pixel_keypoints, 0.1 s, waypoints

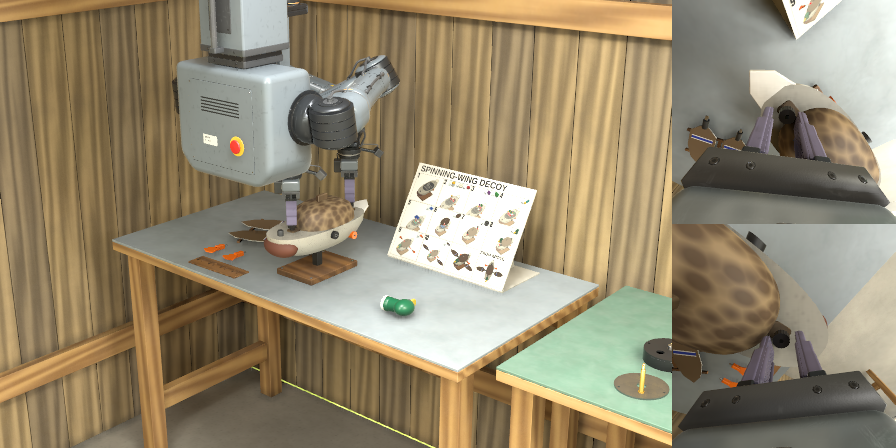R -125 -16 2882, 1 94 33, 4 33 -94, 32. L 41 -84 3060, 2 94 35, -3 35 -94, 32. Base. Camera 1941, -1 -94 -34

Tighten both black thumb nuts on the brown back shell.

R454430500450487500460495500 L512401500518462499508454500 B500499500
